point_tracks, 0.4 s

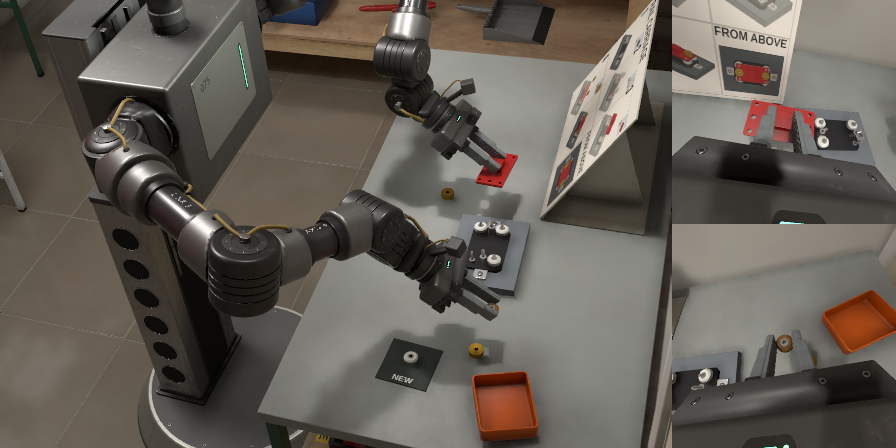R 252 134 1551, 81 53 24, -24 68 -69, 23. L 300 -119 1776, 79 61 8, -44 65 -63, 23. Base. Camera 1268, -10 -73 -68
0: (431.4, 266.5, 1.522)
1: (490.5, 295.0, 1.566)
2: (487.3, 314.2, 1.537)
10: (445.1, 120.2, 1.766)
11: (491.1, 166.7, 1.762)
12: (498.7, 152.9, 1.789)
base: (0.000, 0.000, 0.000)

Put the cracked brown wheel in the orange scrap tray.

0: (443.5, 311.3, 1.454)
1: (505.4, 347.9, 1.486)
2: (498.9, 366.1, 1.461)
10: (445.2, 120.3, 1.766)
11: (491.8, 165.8, 1.764)
12: (498.3, 154.0, 1.787)
